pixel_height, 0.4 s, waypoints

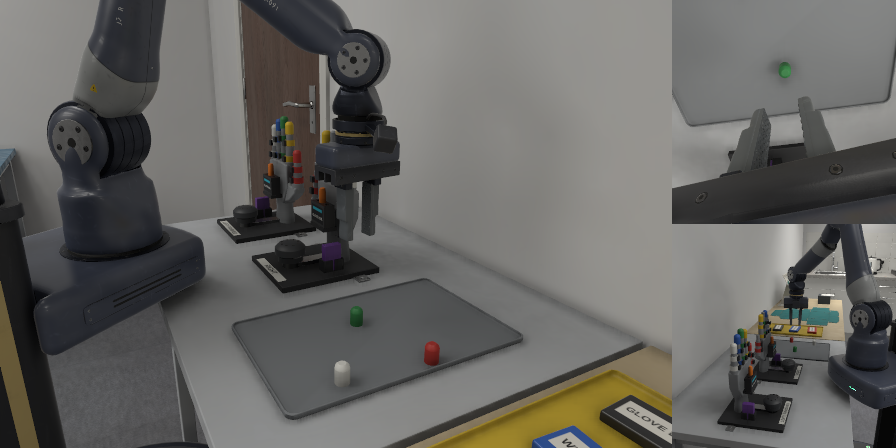R 30 210 640, 0 100 1, -81 0 -59, 29. Base. Camera 362, 0 30 95, 100 0 0

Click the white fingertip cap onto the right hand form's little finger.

R347332063499494500500 B500500500
